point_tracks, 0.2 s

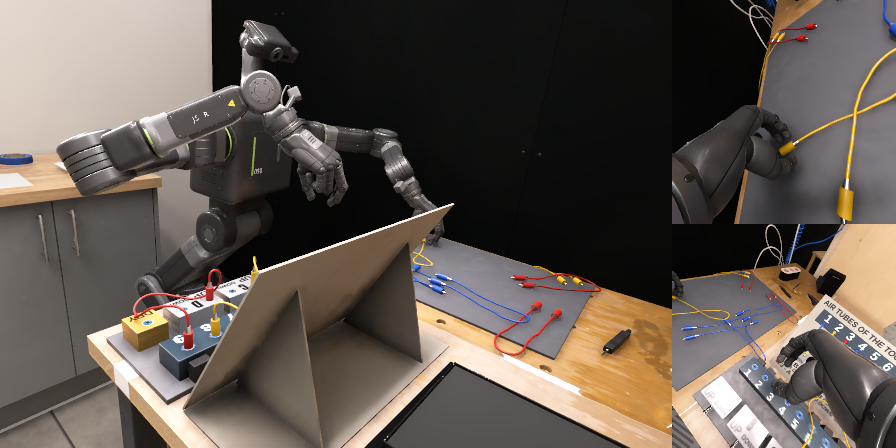R -29 -56 805, 0 84 54, 95 18 -27, 28, tips 15 25 124, 23 69 125, 6 69 125, -10 40 66, -22 39 59. L 269 46 1238, -8 94 32, -96 -16 24, 28, tips 15 -26 124, 23 -68 126, 6 -68 125, -10 -40 66, -21 -39 60. Base. Camera 1292, 8 -95 -32
0: (319.2, 137.1, 0.740)
1: (309.4, 192.8, 0.812)
2: (332.1, 196.6, 0.799)
3: (0.015, 0.025, 0.124)
4: (0.023, 0.069, 0.125)
5: (0.006, 0.069, 0.125)
6: (-0.010, 0.040, 0.066)
7: (-0.022, 0.039, 0.059)
10: (429.3, 200.3, 1.200)
11: (415.3, 236.7, 1.243)
12: (431.0, 239.4, 1.232)
13: (0.015, -0.026, 0.124)
14: (0.023, -0.068, 0.126)
15: (0.006, -0.068, 0.125)
16: (-0.010, -0.040, 0.066)
17: (-0.021, -0.039, 0.060)
base: (0.000, 0.000, 0.000)

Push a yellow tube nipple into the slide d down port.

0: (319.3, 137.1, 0.740)
1: (309.4, 192.8, 0.812)
2: (332.2, 196.6, 0.799)
6: (-0.010, 0.040, 0.067)
7: (-0.021, 0.039, 0.059)
10: (429.0, 200.9, 1.200)
11: (416.0, 237.4, 1.243)
12: (429.7, 239.8, 1.233)
13: (0.015, -0.029, 0.125)
14: (0.023, -0.064, 0.126)
15: (0.006, -0.064, 0.125)
